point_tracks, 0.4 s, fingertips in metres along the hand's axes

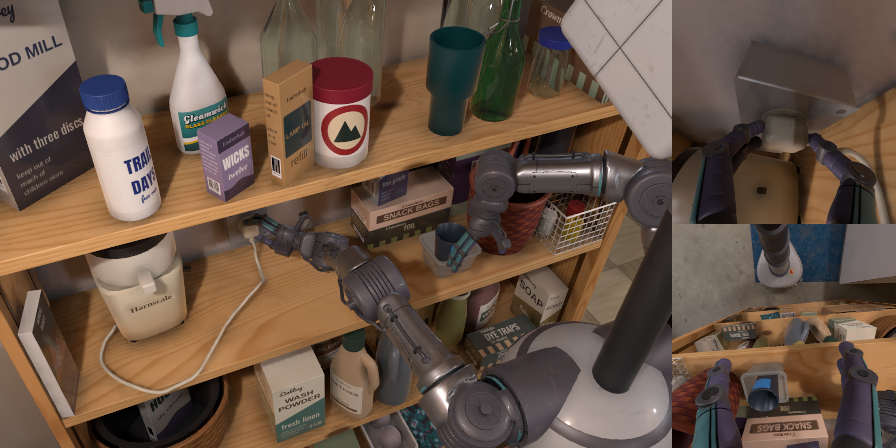R 241 56 1056, 0 75 66, -92 26 -30, 83, tips 0 -50 96, 8 49 97, -8 49 97. L -161 10 1243, -88 -24 42, 17 66 73, 35, tips 0 25 95, 8 -20 97, -8 -23 97. Camera 927, 0 -75 -67
0: (488.7, 201.4, 0.976)
1: (502.2, 247.5, 1.071)
2: (450.5, 264.1, 1.041)
3 thumb: (0.000, -0.050, 0.096)
4 index: (0.008, 0.049, 0.097)
5 middle: (-0.008, 0.049, 0.097)
10: (306.0, 242.8, 1.193)
11: (258.1, 236.8, 1.263)
12: (250.8, 218.7, 1.223)
13 thumb: (0.000, 0.025, 0.095)
14 index: (0.008, -0.020, 0.097)
15 middle: (-0.008, -0.023, 0.097)

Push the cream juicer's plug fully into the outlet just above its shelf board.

0: (488.5, 201.2, 0.977)
1: (502.0, 247.4, 1.072)
2: (450.3, 263.9, 1.041)
10: (306.0, 242.6, 1.194)
11: (259.6, 239.7, 1.272)
12: (249.6, 215.1, 1.216)
13 thumb: (0.000, 0.035, 0.096)
14 index: (0.008, -0.034, 0.096)
15 middle: (-0.008, -0.035, 0.097)
